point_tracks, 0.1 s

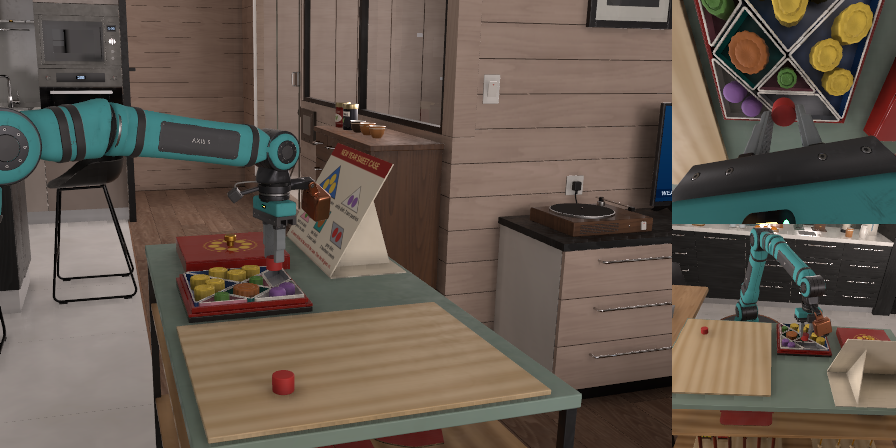R -132 65 1564, -2 98 22, -54 -19 82, 33. Camera 512, 1 -97 -23
0: (273.2, 198.1, 1.538)
1: (279.0, 256.3, 1.543)
2: (267.5, 250.7, 1.586)

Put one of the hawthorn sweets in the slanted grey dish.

0: (276.1, 200.4, 1.550)
1: (281.7, 257.9, 1.557)
2: (270.8, 252.5, 1.598)
